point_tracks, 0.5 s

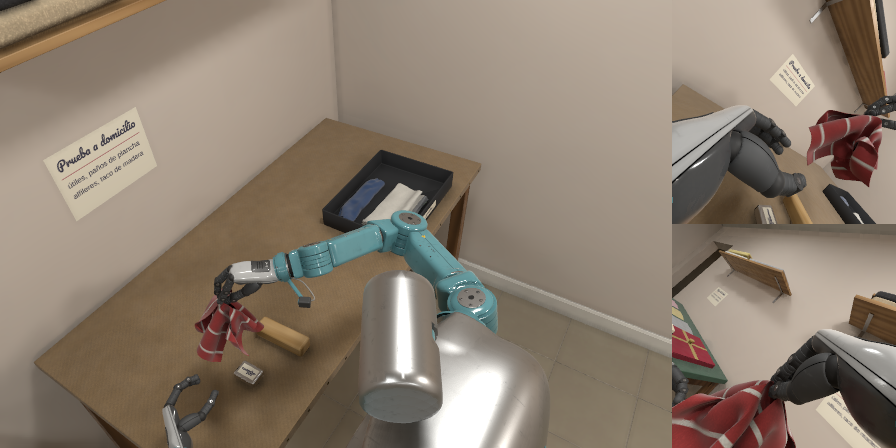R -248 164 1106, -66 62 42, -73 -42 -54, 0, tips 15 37 126, 21 51 126, 4 51 126. L -298 369 1128, 55 -60 58, 83 44 -34, 42, tips 16 -18 124, 21 -75 125, 4 -75 125. Base. Camera 2006, -6 -73 -68
0: (254.8, 265.5, 1.055)
1: (226.4, 298.8, 1.111)
2: (218.6, 295.7, 1.101)
3: (0.015, 0.037, 0.126)
4: (0.021, 0.051, 0.126)
5: (0.004, 0.051, 0.126)
10: (162.2, 432.0, 1.058)
11: (212.7, 394.9, 1.117)
12: (192.4, 379.8, 1.139)
13: (0.016, -0.018, 0.124)
14: (0.021, -0.075, 0.125)
15: (0.004, -0.075, 0.125)
base: (0.000, 0.000, 0.000)

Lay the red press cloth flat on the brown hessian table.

0: (254.8, 265.5, 1.055)
1: (226.3, 298.7, 1.111)
2: (218.6, 295.7, 1.101)
3: (0.016, 0.055, 0.120)
4: (0.020, 0.040, 0.122)
5: (0.004, 0.045, 0.124)
10: (167.3, 429.0, 1.095)
11: (210.1, 386.2, 1.125)
12: (191.1, 373.5, 1.151)
13: (0.015, -0.019, 0.124)
15: (0.004, -0.074, 0.125)
